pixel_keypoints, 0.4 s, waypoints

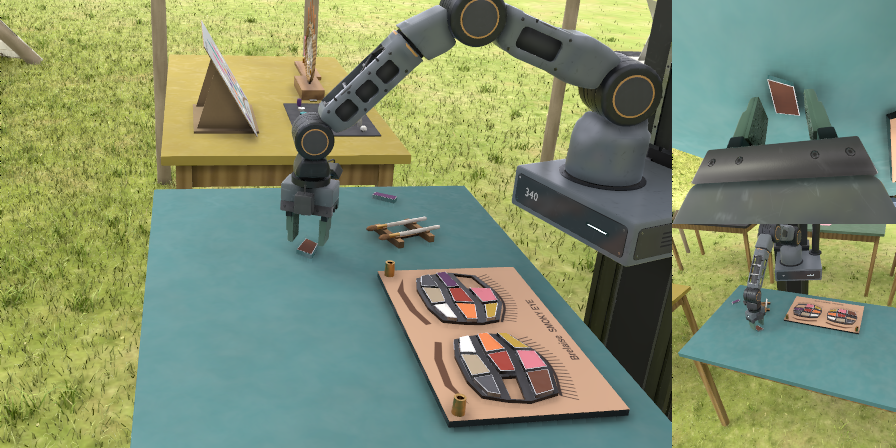R -51 19 1475, -5 92 40, 97 15 -21, 47. Base. Camera 1441, 5 -92 -40

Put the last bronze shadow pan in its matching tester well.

R474433503464523501479526506 B500500500
